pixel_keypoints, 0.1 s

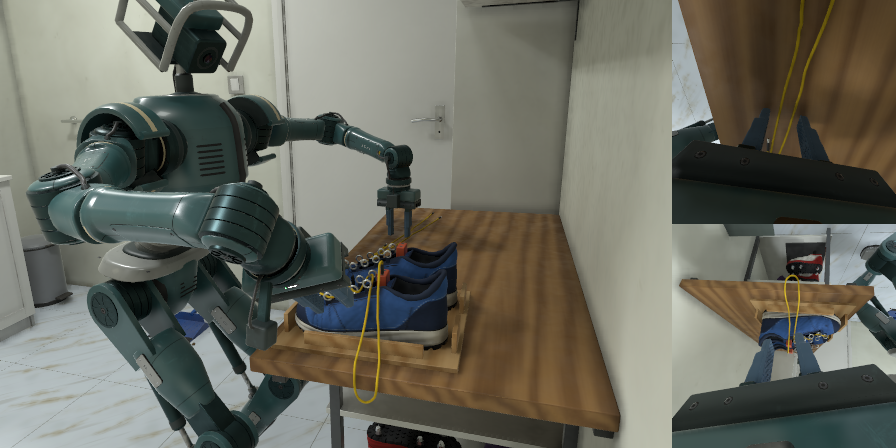R -6 95 647, 40 46 79, -91 24 33, 30. L 176 21 1436, 4 96 26, 86 10 -50, 39. Base. Camera 435, -3 -96 -27

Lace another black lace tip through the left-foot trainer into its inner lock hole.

R449554500 L561450499 B500500500
